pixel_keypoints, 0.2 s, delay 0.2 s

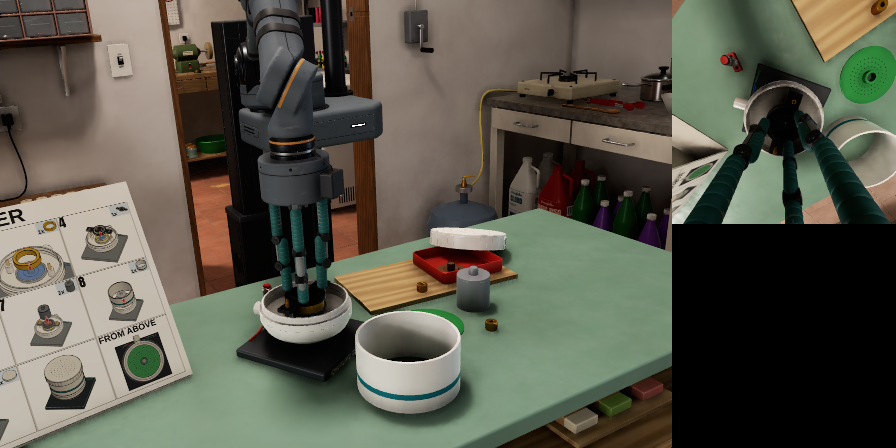R -48 90 945, 6 94 33, 86 -22 46, 45. Camera 499, -6 -94 -33

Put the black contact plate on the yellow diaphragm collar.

R461475500443599496490578504
